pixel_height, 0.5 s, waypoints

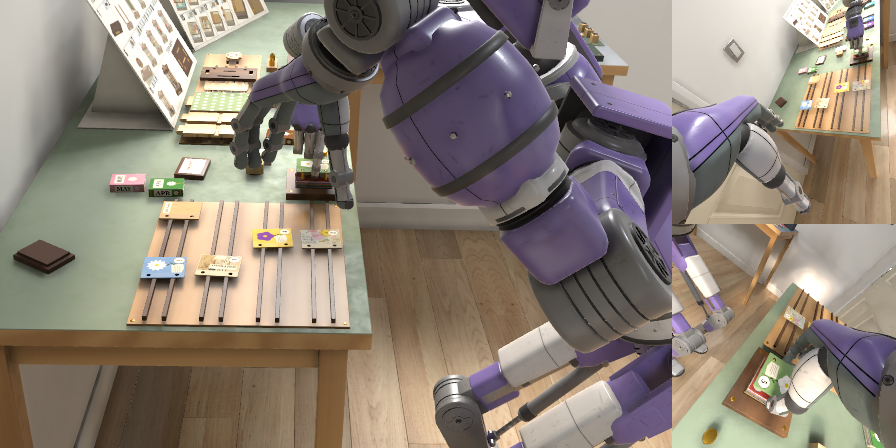R -11 630 1332, 0 100 -2, 6 -2 -100, 34, tips 15 13 124, 15 81 126, 6 44 69, -10 42 61. L -17 353 720, 0 100 1, 68 0 -73, 96, tips 15 12 123, 21 -106 124, 4 -106 125, -13 -107 122. Base. Camera 676, 2 49 87, 100 -4 0

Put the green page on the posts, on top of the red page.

R313168032500500500485t500505500i500496500m500500500r500500499 L301173323 B500500500
